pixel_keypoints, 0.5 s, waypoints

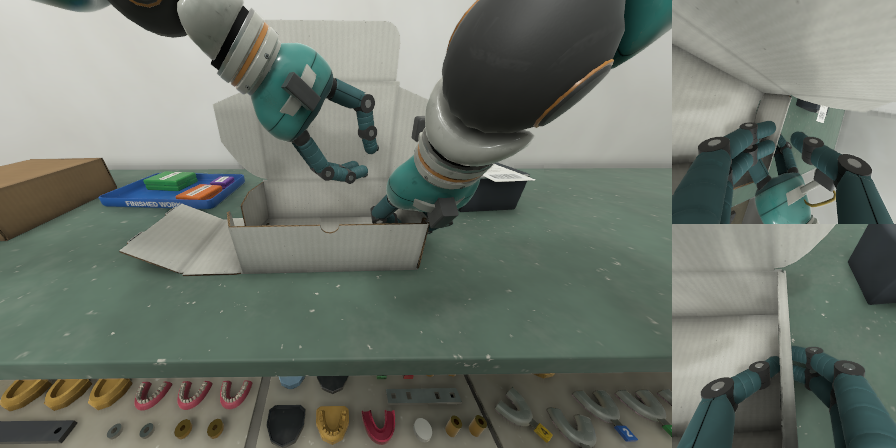R 102 -1 338, 2 37 93, 100 -6 0, 4, tips 0 -10 143, 12 11 144, -12 10 144. L 35 -92 301, 69 36 62, 56 -82 -15, 16, tips 0 16 144, 12 -17 146, -12 -17 146. Base. Head 0 30. Camera 1062, 0 -87 -50

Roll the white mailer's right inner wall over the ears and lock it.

R597436512561502507573500507t500517492i500490497m500487496 L524326618581388598563422609t500504501i500499500m500499500 B500500500 E502500
